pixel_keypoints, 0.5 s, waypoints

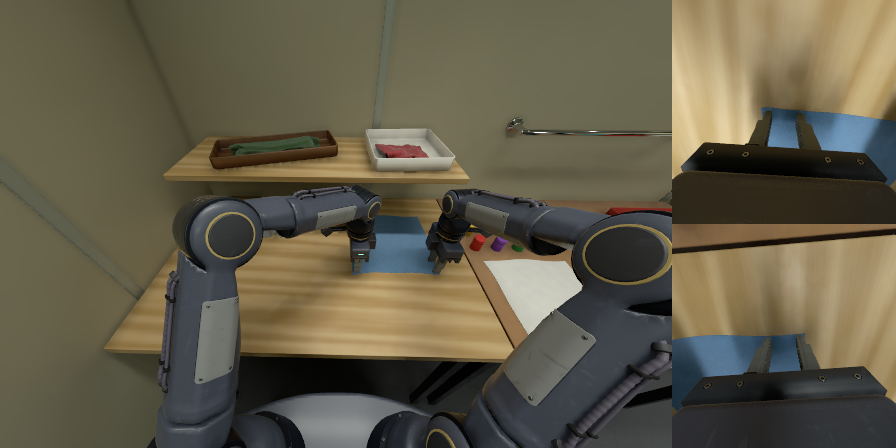R 293 119 666, 0 74 67, 0 67 -74, 34. L 62 116 670, 1 74 67, 0 -67 74, 34. Base. Head 0 42. Camera 549, 0 -74 -67

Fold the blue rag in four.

R611520494594550495601573495 L522519490519549496520574485 B500500500 E500500
